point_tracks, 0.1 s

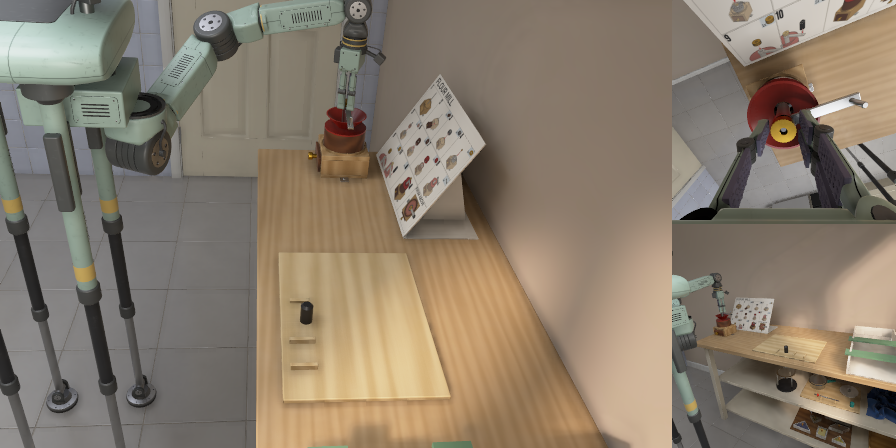R 33 -336 1645, -9 82 56, -25 53 -81, 38. Base. Camera 1710, 8 -82 -57
0: (352.0, 55.2, 1.577)
1: (349.8, 94.8, 1.668)
2: (344.7, 102.6, 1.621)
base: (0.000, 0.000, 0.000)

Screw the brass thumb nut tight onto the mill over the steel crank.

0: (351.8, 55.3, 1.576)
1: (344.7, 94.3, 1.667)
2: (350.0, 103.1, 1.622)
